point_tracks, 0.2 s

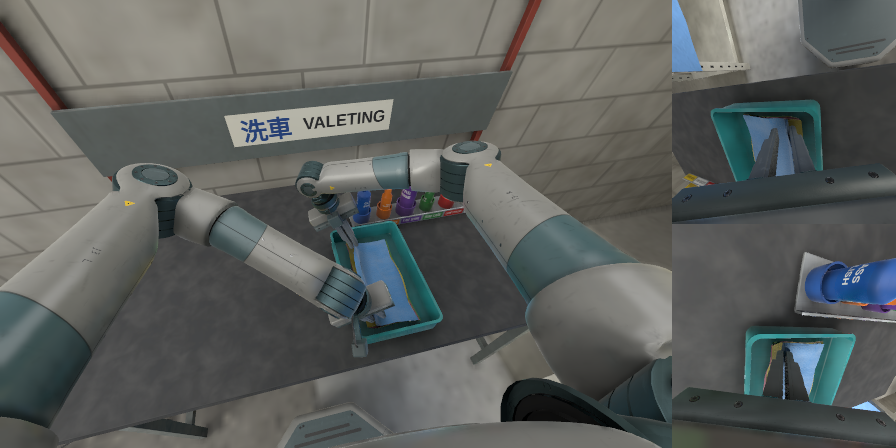R 51 57 796, 42 64 64, 89 -41 -17, 4. L 100 227 645, 36 44 82, -89 42 17, 20. Base. Head -12 48. Camera 681, 0 -67 -75
0: (335.3, 215.9, 0.719)
1: (348.1, 243.1, 0.799)
2: (355.3, 239.9, 0.794)
10: (361.7, 305.4, 0.547)
11: (367.7, 316.7, 0.649)
12: (382.4, 311.0, 0.642)
base: (0.000, 0.000, 0.000)
head: (-0.209, 0.837)

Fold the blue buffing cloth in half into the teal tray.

0: (335.2, 215.9, 0.720)
1: (344.5, 244.7, 0.801)
2: (359.0, 238.2, 0.792)
10: (361.8, 305.3, 0.547)
11: (366.7, 317.1, 0.649)
12: (383.6, 310.4, 0.642)
base: (0.000, 0.000, -0.001)
